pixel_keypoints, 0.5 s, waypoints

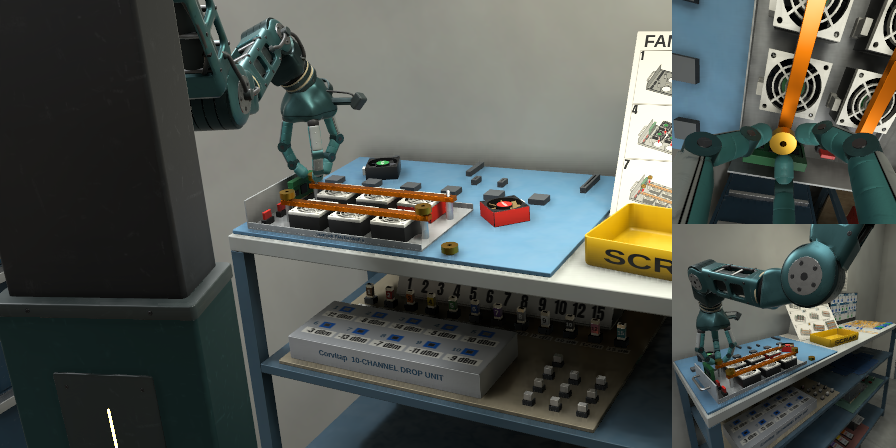R -36 -94 1664, 10 93 34, -76 29 -58, 27, tips 0 -22 152, 18 11 152, -19 11 152. Base. Camera 1444, -11 -93 -35

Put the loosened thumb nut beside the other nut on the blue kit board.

R471315500492416486465415515t500498500i503502500m498501500 B500500500
